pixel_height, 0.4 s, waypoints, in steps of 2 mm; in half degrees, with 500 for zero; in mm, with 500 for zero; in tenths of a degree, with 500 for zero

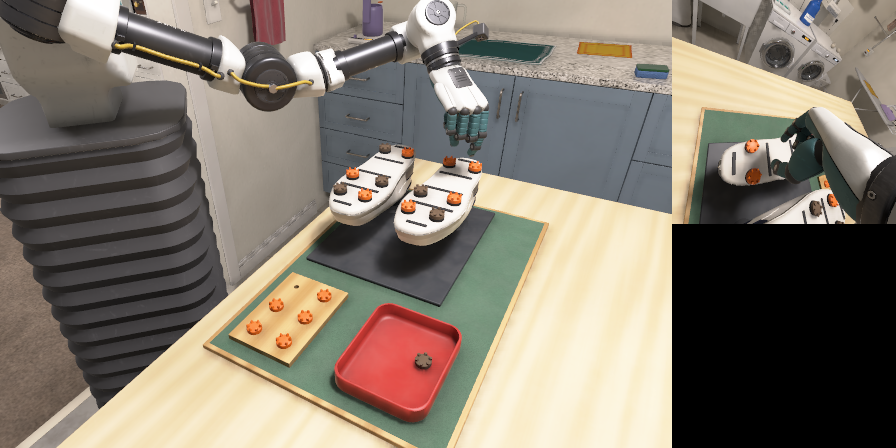R 218 384 818, 0 100 0, 44 0 -90, 18, tips 14 24 124, 15 70 125, 6 44 74, -10 41 65, -22 40 59. Base. Camera 1445, -2 56 83, 100 4 0

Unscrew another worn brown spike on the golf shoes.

R461144530500499500501t500500500i500500500m500500500r500500499l500500500 B442463521
